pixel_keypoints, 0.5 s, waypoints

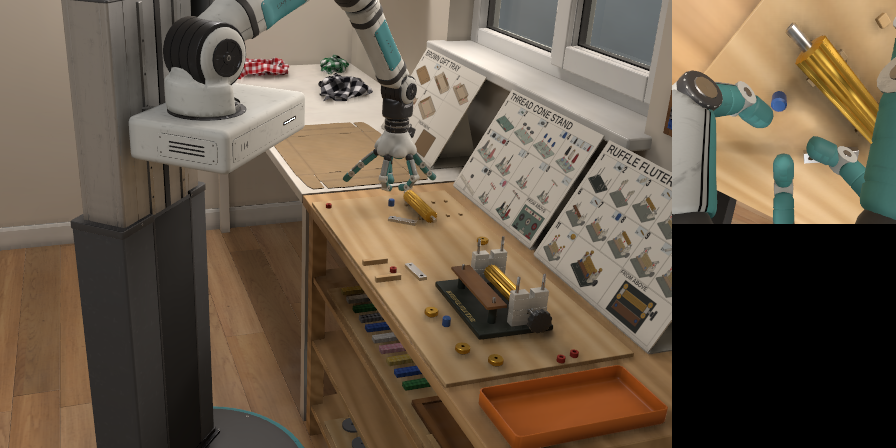R 144 -93 2044, -3 92 39, 16 39 -91, 38, tips 0 -27 133, 111 -36 131, 16 22 133, -16 22 133, -113 -36 129. Base. Camera 792, 3 -92 -40

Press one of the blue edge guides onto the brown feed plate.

R557379505552439507557453504t500500500i503499497m500500500r500500500l500500500 B500500500
